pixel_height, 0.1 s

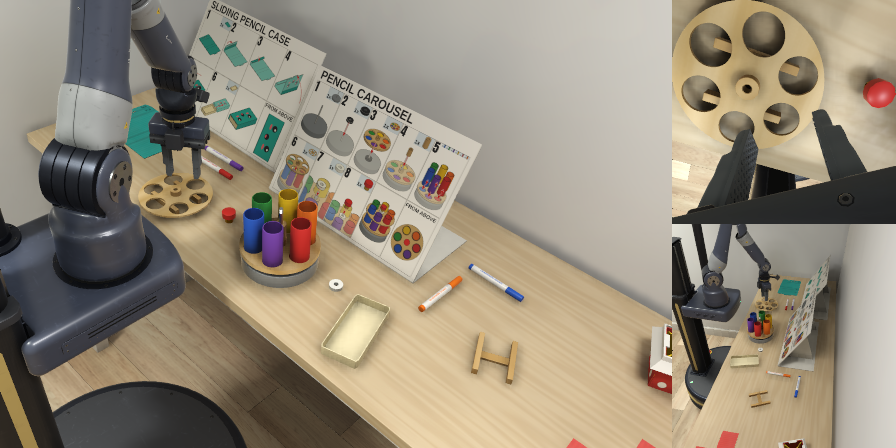R -263 805 1134, 0 100 -1, 99 0 -12, 47. Base. Camera 907, 5 63 77, 100 -7 0

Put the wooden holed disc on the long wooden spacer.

R174172078501504500500 B500500500
